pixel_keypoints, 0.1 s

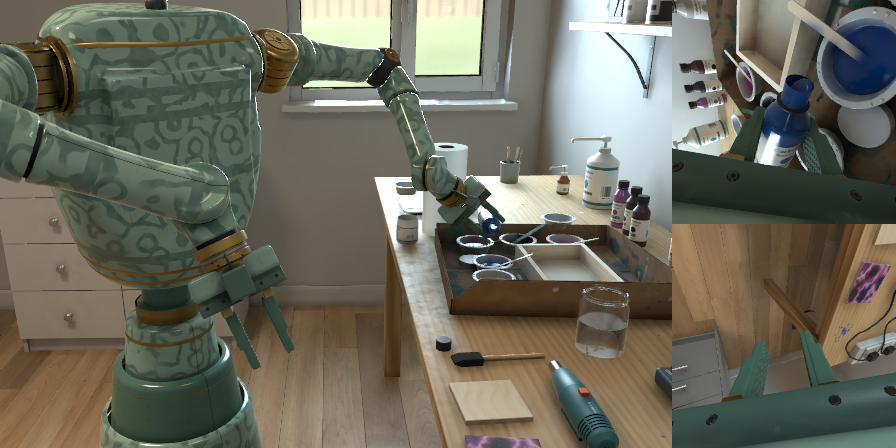R -83 158 810, 42 91 4, 89 -42 18, 35. L 354 3 1471, 74 53 42, -65 72 24, 40. Camera 566, -1 -95 -31

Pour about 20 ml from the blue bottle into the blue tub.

R393558500 L619457500645512499662487500
